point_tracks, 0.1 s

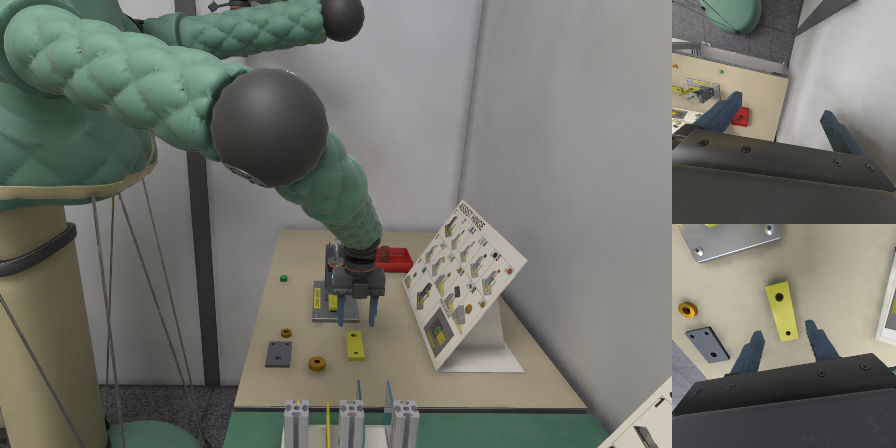R 45 215 989, -4 94 33, 100 2 5, 58. L -312 -565 1457, -4 94 33, -2 -33 94, 110. Base. Camera 602, 3 -94 -33
0: (358.1, 270.3, 0.949)
1: (337.8, 318.7, 0.987)
2: (372.5, 319.2, 0.990)
10: (239.2, 12.0, 1.417)
11: (243.9, 52.6, 1.518)
12: (236.7, 51.4, 1.396)
base: (0.000, 0.000, 0.000)

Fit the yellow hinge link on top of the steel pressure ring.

0: (357.5, 276.7, 0.955)
1: (337.5, 324.6, 0.993)
2: (372.1, 324.9, 0.996)
10: (238.9, 12.0, 1.417)
11: (243.7, 52.6, 1.518)
12: (236.5, 51.3, 1.396)
